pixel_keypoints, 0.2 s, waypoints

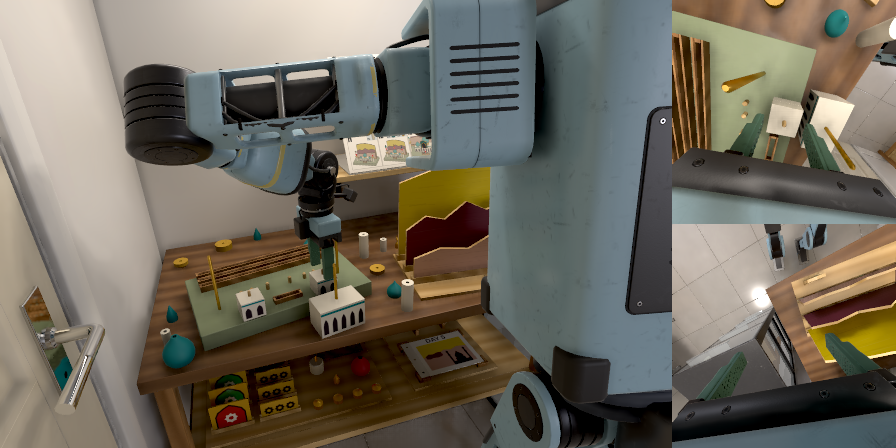R 509 -166 867, 5 91 41, -100 7 -3, 110. L -29 86 828, 6 91 41, 44 34 -83, 55. Base. Camera 513, -5 -91 -41

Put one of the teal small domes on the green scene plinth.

R746296500 L479458485490552484478529488 B500500500
